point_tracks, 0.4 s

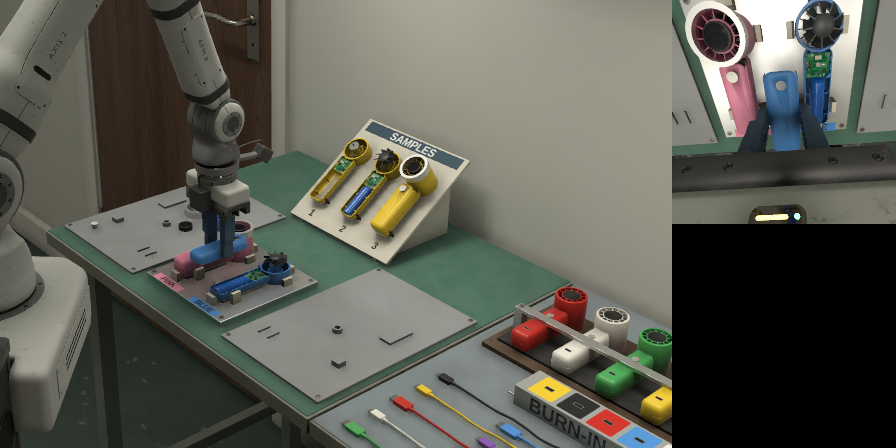R -192 34 1831, -3 89 45, 66 36 -66, 33. Base. Camera 942, 2 -89 -45
0: (216.4, 177.2, 1.777)
1: (208.3, 238.0, 1.848)
2: (227.6, 249.9, 1.814)
base: (0.000, 0.000, 0.000)

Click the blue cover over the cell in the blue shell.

0: (236.1, 196.3, 1.759)
1: (233.5, 260.9, 1.820)
2: (241.0, 265.6, 1.807)
